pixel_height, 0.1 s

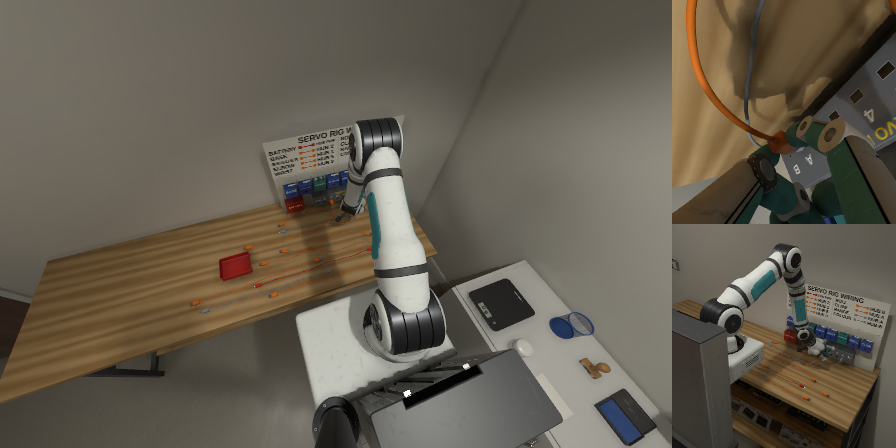R 98 874 718, 15 75 64, 17 -66 73, 38, tips 0 28 100, 14 -4 147, 16 22 108, -15 20 107, -12 -2 145. Camera 950, 0 83 56, 100 0 0

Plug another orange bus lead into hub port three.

R349203076500471500501t500500500i490502494m500500500r500500500l510500495
